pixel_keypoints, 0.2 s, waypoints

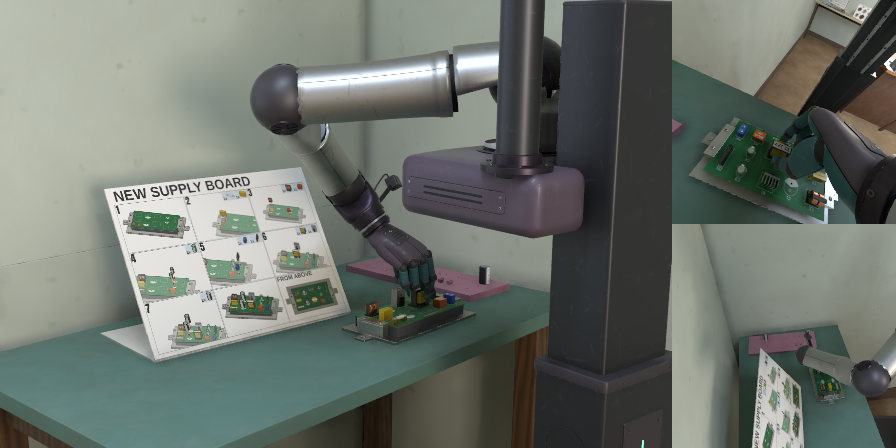R 150 122 1684, 21 89 41, 73 13 -67, 10, tips 15 29 124, 15 64 125, 6 44 69, -10 41 61, -21 40 56. Base. Camera 513, 0 -98 -20

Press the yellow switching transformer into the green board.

R569513501577598499585601503t500504499i500496499m500500500r500499501l500500501 B500499500
